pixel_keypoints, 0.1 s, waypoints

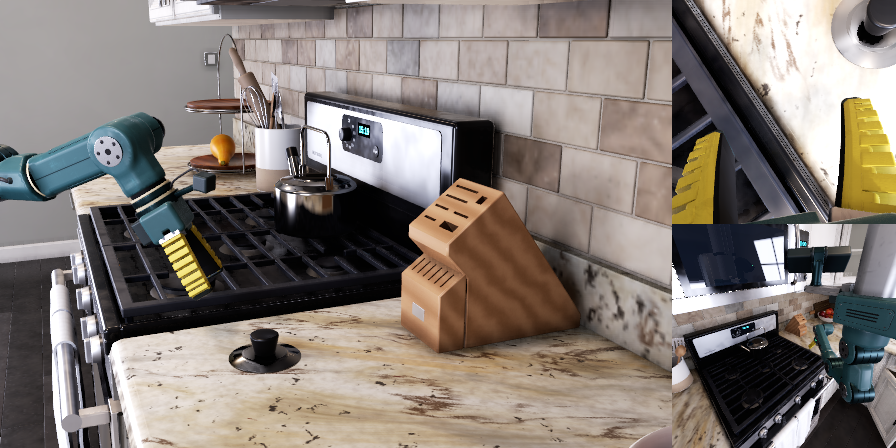R -185 86 1056, 50 84 20, 1 22 -98, 81. Base. Camera 411, 0 -97 -25

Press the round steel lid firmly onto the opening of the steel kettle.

R332502463391587457376620458 B500501500
